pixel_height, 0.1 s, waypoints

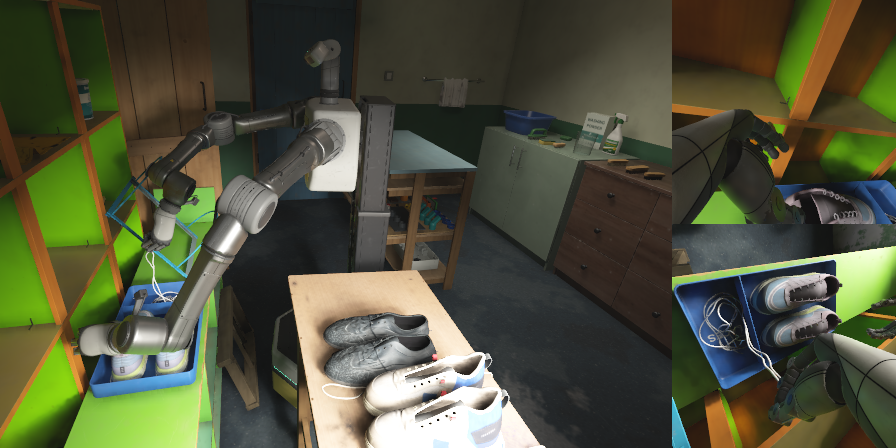R -584 622 1098, -78 59 21, 26 61 -75, 0, tips 16 36 137, 22 43 119, 7 47 80, -11 43 72. L -526 672 739, -24 62 74, 95 0 30, 71, tips 12 -8 134, 25 -94 136, 6 -95 135, -12 -95 131. Base. Camera 869, 2 43 90, 100 -5 0

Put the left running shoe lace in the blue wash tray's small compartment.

R146249225497504500500t501507499i499496497m500500500r500500500 L109332196501500500499t500500500m500500500r500500500 B500500499
